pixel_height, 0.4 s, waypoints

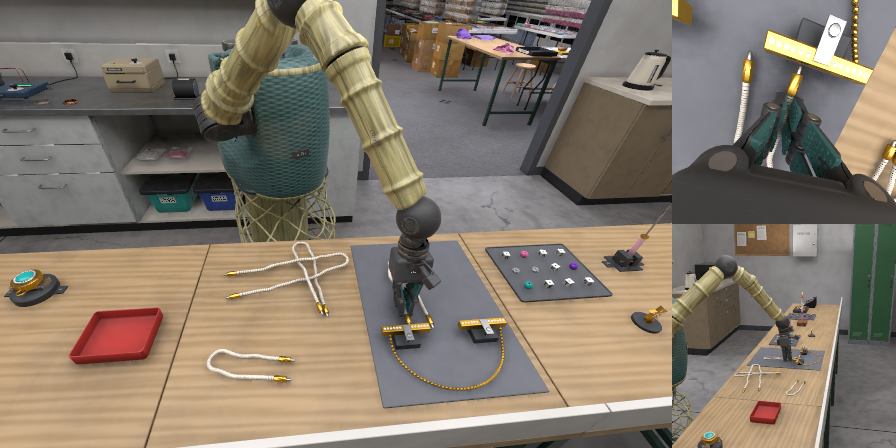R 173 597 470, 1 99 -13, -99 -1 -11, 7. Base. Camera 625, 2 61 79, 100 -2 0

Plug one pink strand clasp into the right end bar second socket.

R405311029499500500494 B500500500
